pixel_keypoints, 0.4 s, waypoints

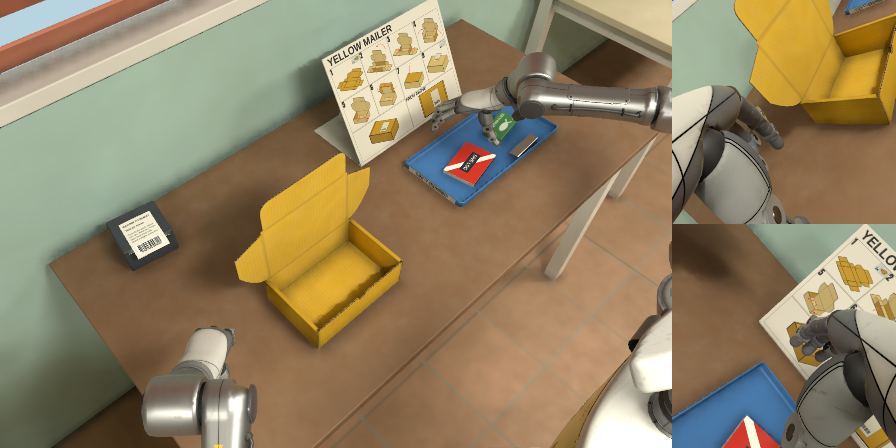R 312 -210 1379, -2 62 78, -92 -32 23, 104, tips 7 -24 126, 25 127 126, 6 128 127, -11 127 123. L -189 246 982, 1 49 87, -4 87 -49, 47, tips 12 -9 133, 16 -97 135, 7 -47 80, -11 -44 71. Base. Camera 1901, 0 -61 -79

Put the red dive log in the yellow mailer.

R649314545661384537617356548t501509504i500486509m500485508r499487508 L376679501388730507392693495t504484489i501518488m500500500r500500500 B500500500
